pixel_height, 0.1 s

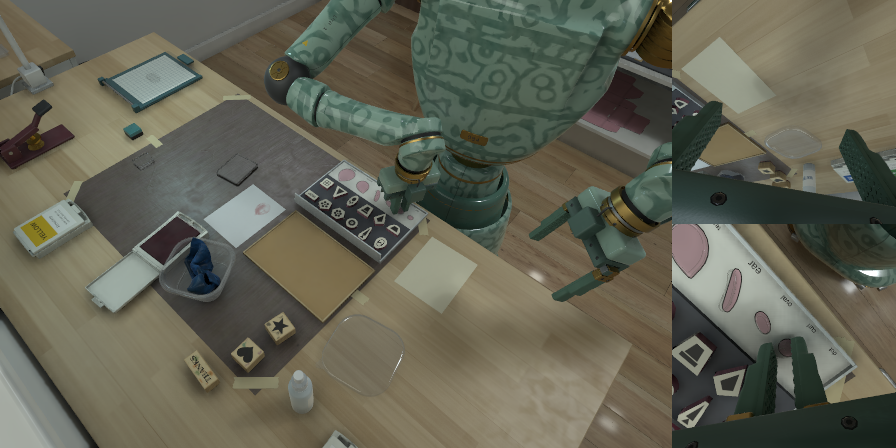R 152 733 604, -3 100 8, 95 1 32, 14. L 344 576 366, -41 91 -2, 5 0 -100, 100. Base. Camera 753, 2 80 60, 100 -2 0

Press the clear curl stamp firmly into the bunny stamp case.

R400204028495500498496 B500500500
